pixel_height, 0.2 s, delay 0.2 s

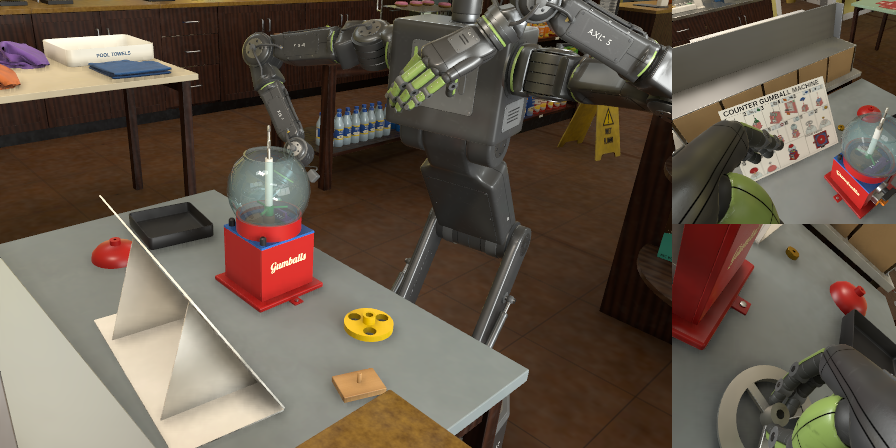R -148 700 1414, 1 100 1, -84 1 -55, 13, tips 15 33 124, 24 62 125, 6 59 124, -10 43 56, -22 41 51. L 155 232 1017, -23 86 45, 89 0 46, 96, tips 15 12 123, 21 -106 124, 4 -106 125, -13 -107 122, -28 -104 102. Base. Camera 722, 2 43 90, 100 -5 0

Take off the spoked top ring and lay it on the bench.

R265231021501500500507t500495500i500505500m500504500r500500500l500500501 L421092489 B500500500
